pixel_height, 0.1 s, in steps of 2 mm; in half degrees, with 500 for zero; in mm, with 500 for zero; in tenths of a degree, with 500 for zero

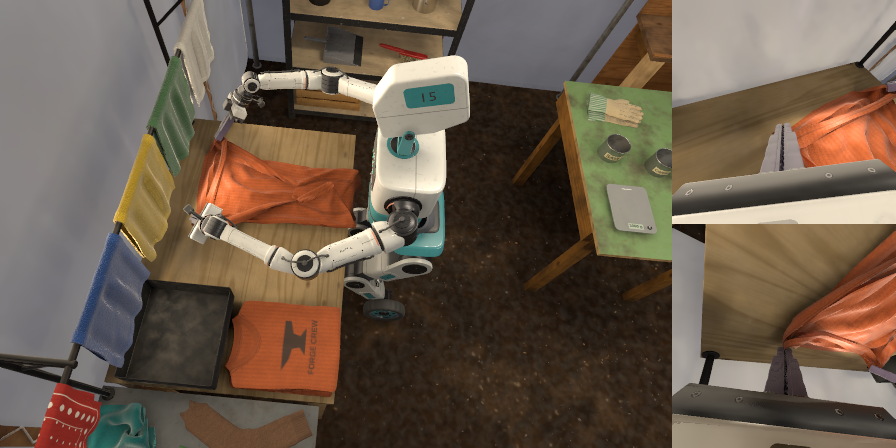R -379 1431 1102, -53 75 -38, 31 -25 -92, 2. L -422 1432 739, -48 72 49, 43 -29 85, 3. Base. Camera 2304, 5 89 45, 100 -6 0

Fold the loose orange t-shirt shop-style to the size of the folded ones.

R216136442504500503498 L193212442494500504497
